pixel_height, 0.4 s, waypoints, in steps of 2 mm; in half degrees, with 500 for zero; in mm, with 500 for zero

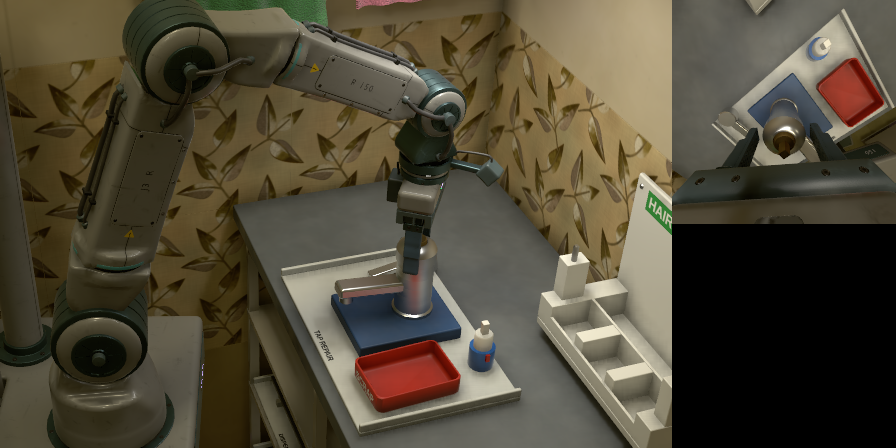R 137 883 1239, -1 100 0, -26 0 -97, 70. Camera 1853, 2 56 83, 100 -3 0

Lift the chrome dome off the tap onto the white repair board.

R416246486500499500474
